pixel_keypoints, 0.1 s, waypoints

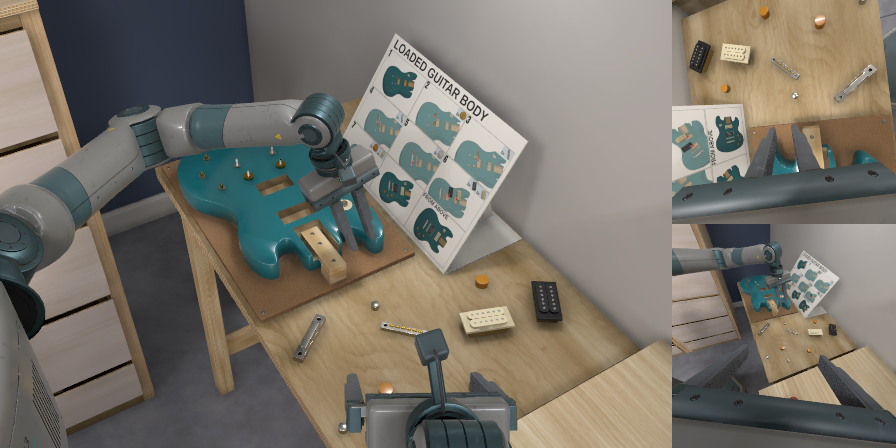R 88 181 863, -3 -4 100, 100 -1 3, 128. L 45 25 1396, 28 73 62, -84 50 -22, 28. Base. Camera 1101, -1 -72 -70

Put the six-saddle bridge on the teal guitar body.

R594786499512741500643738499 L528495462545586455558557466 B500500500
